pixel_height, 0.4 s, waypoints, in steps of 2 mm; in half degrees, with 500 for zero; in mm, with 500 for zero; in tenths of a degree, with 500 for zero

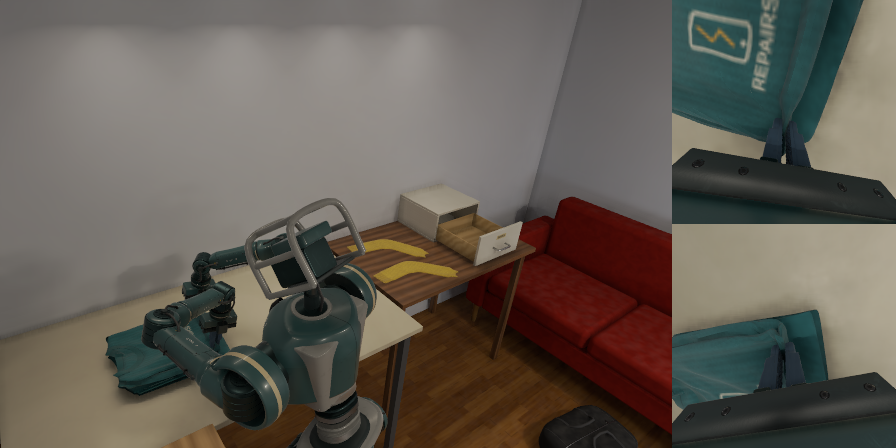R -460 1084 1349, -19 98 -1, 83 17 53, 6. L -356 1083 1183, -20 98 -1, 82 17 54, 7. Base. Camera 1944, 2 46 89, 100 -5 0

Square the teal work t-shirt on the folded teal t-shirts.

R199308430501500498499 L217340431501500498498 B500500500
